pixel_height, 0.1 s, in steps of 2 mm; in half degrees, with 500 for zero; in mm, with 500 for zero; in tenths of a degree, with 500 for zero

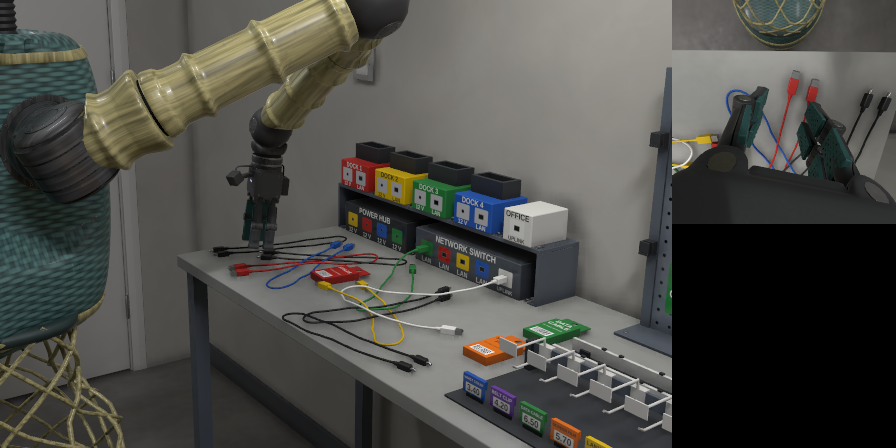R -160 529 1768, -13 99 -5, -30 0 95, 50. Base. Camera 1413, 0 27 96, 100 0 0

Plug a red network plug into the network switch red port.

R253236441500497501500 B500500500
